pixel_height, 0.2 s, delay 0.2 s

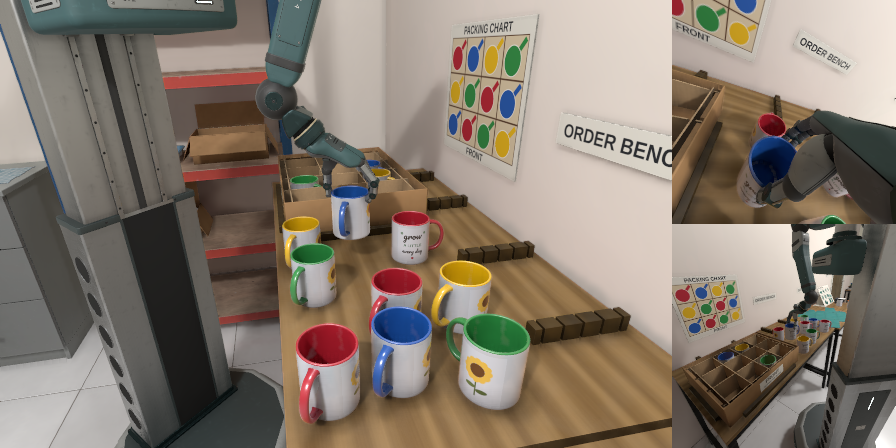R 15 282 790, 7 97 23, 95 0 -31, 72, tips 15 3 125, 21 91 126, 4 89 125. Base. Camera 442, -2 41 91, 100 5 0

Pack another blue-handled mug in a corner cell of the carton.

R348164216500497500486t502541494i499474498m501487498 B500500500
